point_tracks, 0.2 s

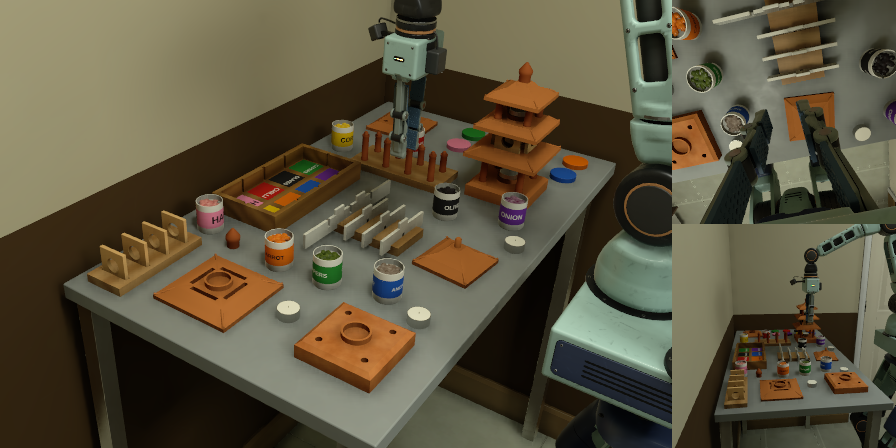R 116 -140 1282, -4 87 50, 54 -40 74, 32. Base. Camera 748, 4 -86 -51
0: (410.7, 70.5, 1.222)
1: (396.9, 144.6, 1.262)
2: (411.5, 134.8, 1.301)
base: (0.000, 0.000, 0.000)

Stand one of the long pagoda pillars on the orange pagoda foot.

0: (417.3, 70.9, 1.273)
1: (404.2, 141.9, 1.315)
2: (417.8, 132.3, 1.353)
